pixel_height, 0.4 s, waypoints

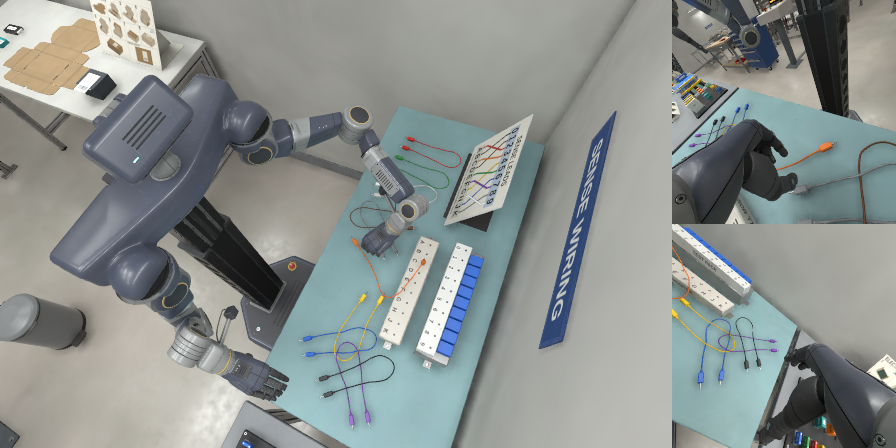R -300 987 72, 0 100 0, 90 0 -43, 96, tips 15 -12 123, 21 106 124, 4 106 125, -13 107 122, -28 104 102. L -9 1123 470, -7 99 15, 84 -2 54, 15, tips 15 -26 124, 15 -68 125, 7 -43 74, -10 -40 66, -21 -39 60. Base. Camera 1222, -11 89 44, 99 12 0

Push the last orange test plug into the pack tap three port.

R264370234500500500500 L361245053546505531500t500500500i500500500m500500500r500500500l500500500 B500500500
